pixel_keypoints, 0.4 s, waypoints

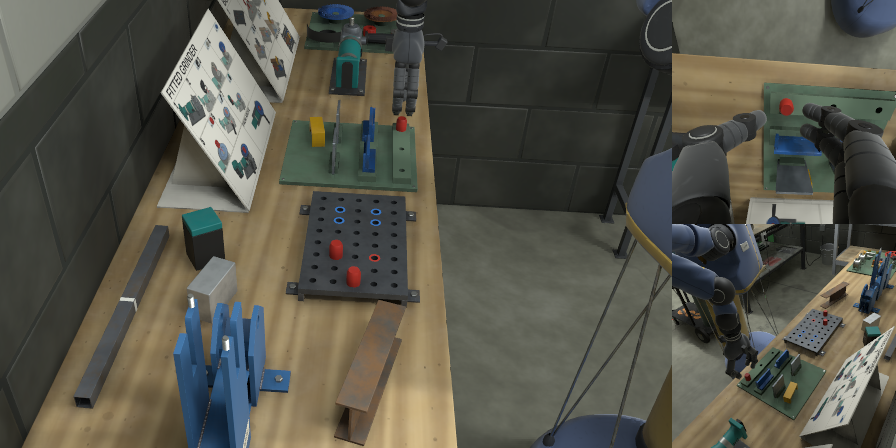R 157 -288 1667, -2 80 60, -6 60 -80, 46, tips 0 -35 177, 15 34 178, -15 34 178. Camera 868, 3 -79 -61

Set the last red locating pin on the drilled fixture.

R570251505565312507566333504t500500500i500500500m500500500
